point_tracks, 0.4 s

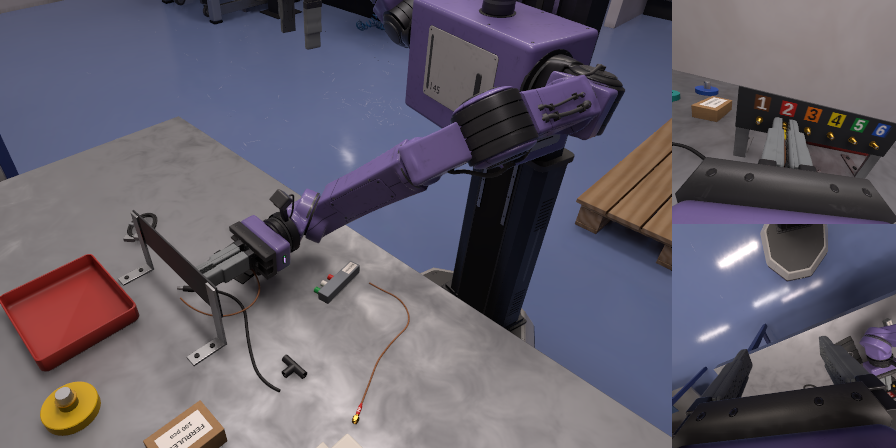R -68 -363 993, 1 78 63, 49 54 -68, 94. L -191 77 774, -73 44 -53, -68 -50 53, 8. Base. Camera 623, -1 -78 -63
0: (295.6, -36.6, 0.918)
1: (286.1, 23.6, 1.032)
2: (312.9, 41.4, 0.954)
10: (270.7, 238.4, 0.838)
11: (201.2, 269.7, 0.782)
12: (211.8, 280.2, 0.767)
base: (0.000, 0.000, 0.000)

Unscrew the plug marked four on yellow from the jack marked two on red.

0: (295.7, -36.7, 0.918)
1: (286.2, 23.5, 1.032)
2: (313.1, 41.3, 0.955)
10: (272.1, 237.6, 0.839)
11: (205.5, 268.2, 0.773)
12: (210.6, 279.8, 0.779)
